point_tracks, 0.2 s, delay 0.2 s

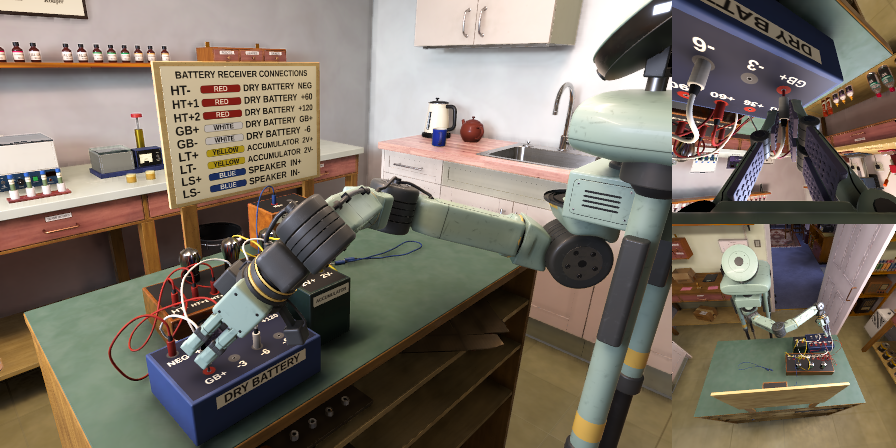R -181 167 605, -64 63 43, -28 33 -90, 11. Base. Camera 482, 1 -94 -35
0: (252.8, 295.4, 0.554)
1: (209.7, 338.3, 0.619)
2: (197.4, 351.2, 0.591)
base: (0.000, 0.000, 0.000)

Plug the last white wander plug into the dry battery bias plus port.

0: (235.7, 289.2, 0.558)
1: (206.7, 345.2, 0.620)
2: (198.3, 354.2, 0.601)
